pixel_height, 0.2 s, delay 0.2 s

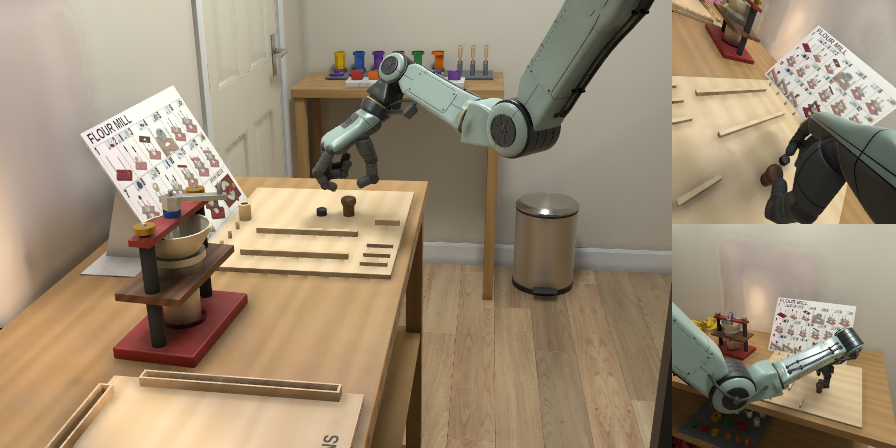R 6 517 1537, 0 100 -1, -97 -1 -25, 25, tips 23 26 129, 23 87 130, 8 52 90, -13 48 80. Base. Camera 582, -1 36 93, 100 3 0

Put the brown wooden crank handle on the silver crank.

R346193055501500500499t500500500i500500500m500500500r500500500 B500500500
